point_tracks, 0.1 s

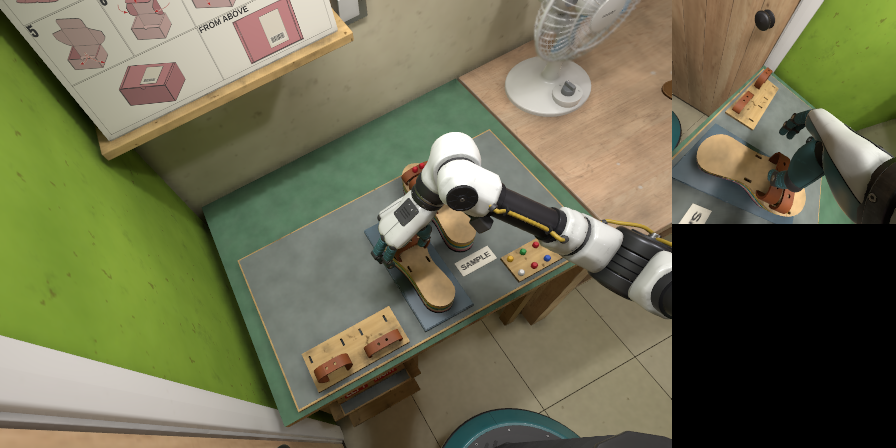R 135 53 808, 17 47 87, -88 47 -8, 58, tips 14 11 124, 24 84 125, 7 85 126, -10 40 66, -22 39 60. Base. Camera 896, -17 -46 -87
0: (402.6, 220.8, 0.704)
1: (422.0, 240.5, 0.811)
2: (386.9, 259.8, 0.805)
3: (0.014, 0.011, 0.124)
4: (0.024, 0.084, 0.125)
5: (0.007, 0.085, 0.126)
6: (-0.010, 0.040, 0.066)
7: (-0.022, 0.039, 0.060)
base: (0.000, 0.000, 0.000)

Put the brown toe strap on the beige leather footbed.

0: (391.6, 252.3, 0.677)
1: (420.5, 264.3, 0.785)
2: (369.1, 292.8, 0.776)
3: (0.014, -0.007, 0.125)
4: (0.024, 0.099, 0.126)
5: (0.007, 0.101, 0.126)
7: (-0.021, 0.039, 0.060)
